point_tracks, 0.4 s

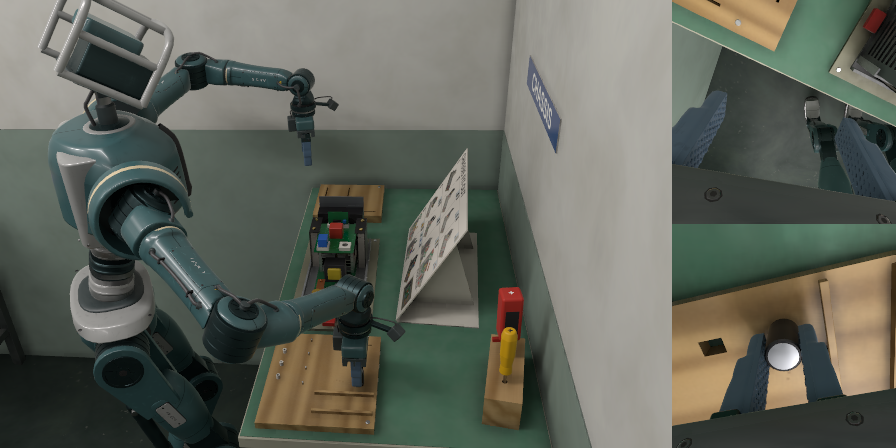R 44 312 1372, 5 86 51, -10 51 -86, 24. L -82 -196 1860, 5 86 51, 11 50 -86, 84. Base. Camera 995, -4 -86 -51
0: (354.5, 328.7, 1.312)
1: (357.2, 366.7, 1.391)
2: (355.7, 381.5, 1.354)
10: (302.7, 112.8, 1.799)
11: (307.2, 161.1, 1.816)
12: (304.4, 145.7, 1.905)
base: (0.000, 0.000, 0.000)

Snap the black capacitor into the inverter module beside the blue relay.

0: (353.6, 319.9, 1.305)
1: (356.0, 362.5, 1.374)
2: (355.3, 369.2, 1.357)
